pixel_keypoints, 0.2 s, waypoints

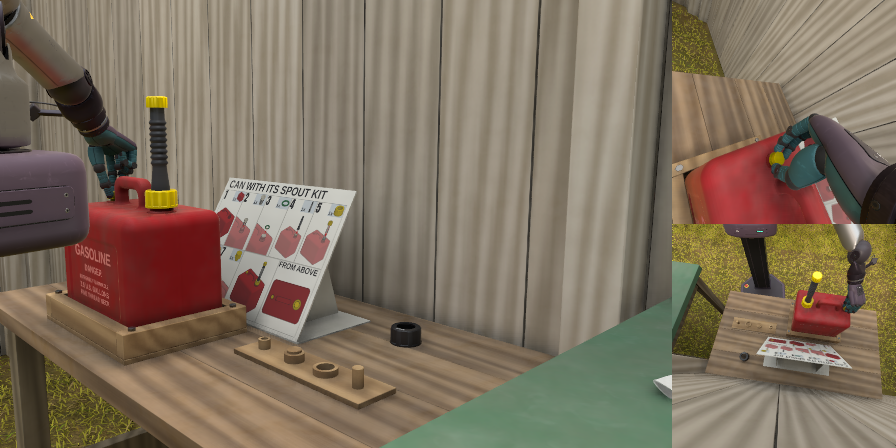R -449 -68 1275, 13 98 16, 15 -18 97, 13, tips 15 29 124, 24 58 125, 7 55 126, -10 43 56, -22 42 51. Base. Camera 390, 0 -99 -16

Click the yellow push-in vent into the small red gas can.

R268368501277457506282455496t501515496i498492497m499493497r500500500l500500500 B500500500
